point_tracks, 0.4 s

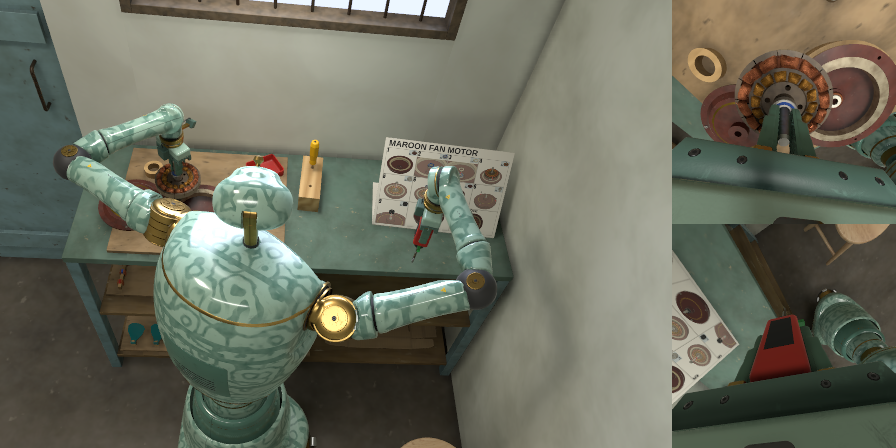R 243 23 1608, -11 60 79, -23 76 -61, 42. L -495 -170 1821, -11 61 79, 70 61 -37, 14. Base. Camera 1547, 11 -61 -79
0: (434.3, 203.8, 1.513)
1: (425.1, 222.9, 1.627)
2: (422.0, 240.2, 1.589)
10: (171.4, 140.3, 1.726)
11: (178.8, 171.2, 1.814)
12: (172.3, 165.0, 1.827)
base: (0.000, 0.000, 0.000)

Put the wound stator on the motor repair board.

0: (434.6, 204.0, 1.512)
1: (425.1, 224.4, 1.622)
2: (422.5, 238.9, 1.591)
10: (152.4, 121.2, 1.760)
11: (159.3, 151.1, 1.851)
12: (155.5, 147.5, 1.858)
